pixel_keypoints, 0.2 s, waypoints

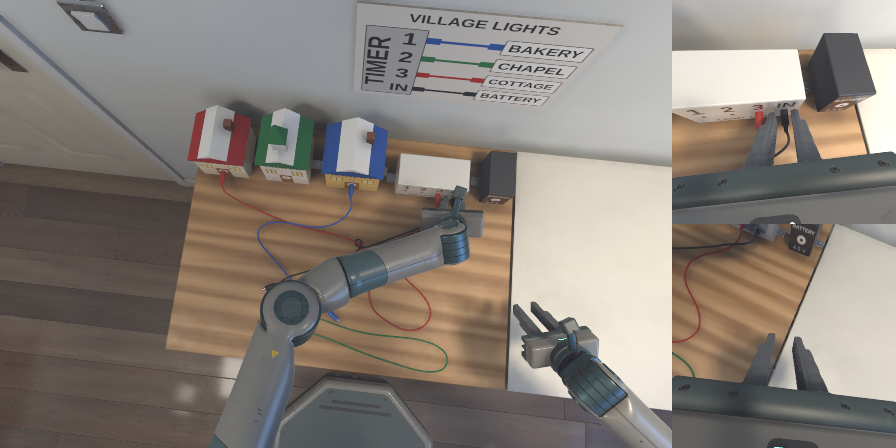R 420 190 1033, -7 -33 94, 99 -15 2, 28. L 286 -54 1142, 25 -35 90, 97 7 -24, 23. Base. Camera 1166, -2 -20 -98

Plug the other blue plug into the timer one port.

R715672500 L596510472613490473593483475 B500500500
